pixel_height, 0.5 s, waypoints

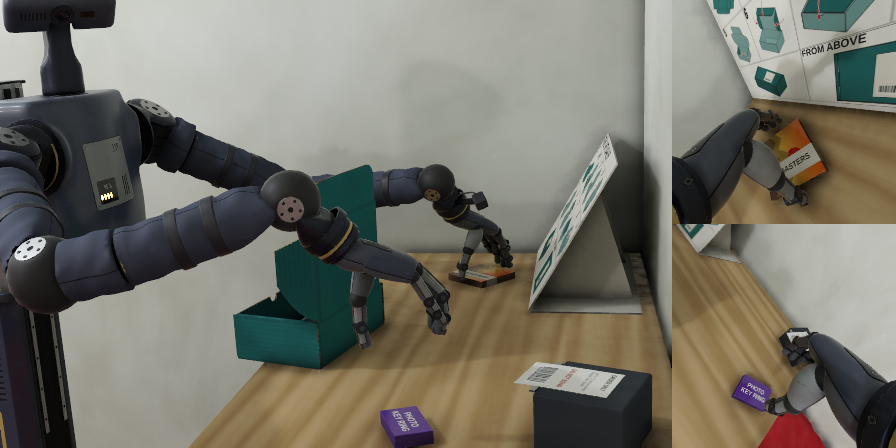R 56 372 1081, 12 99 2, 98 -12 18, 76, tips 15 1 125, 21 92 125, 4 92 125, -12 93 122, -28 94 108. L 271 490 1759, 1 100 2, -82 2 -57, 96, tips 15 17 120, 21 -110 122, 4 -111 123, -13 -111 119, -28 -108 99. Base. Camera 510, -1 21 98, 100 6 0

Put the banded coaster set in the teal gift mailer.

R398328139501500500501t500500500i500500500m500500500r500500500l500500500 L484272012500498500500t500500500i500500500m500500500r500499500l500500500 B500500500
